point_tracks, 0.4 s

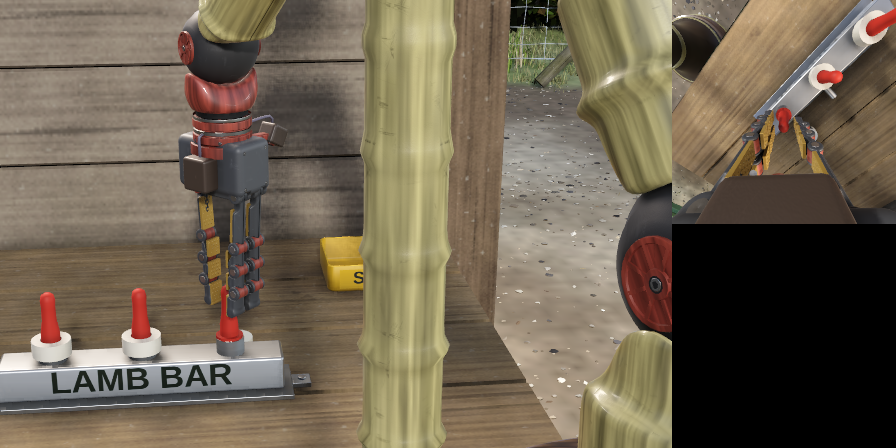R -122 74 1263, 0 95 32, -80 -19 57, 32. Camera 604, 0 -95 -33
0: (223.4, 187.1, 1.224)
1: (244.2, 294.2, 1.248)
2: (209.8, 283.7, 1.277)

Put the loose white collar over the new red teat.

0: (222.8, 133.9, 1.217)
1: (255.7, 242.5, 1.242)
2: (197.3, 233.0, 1.271)
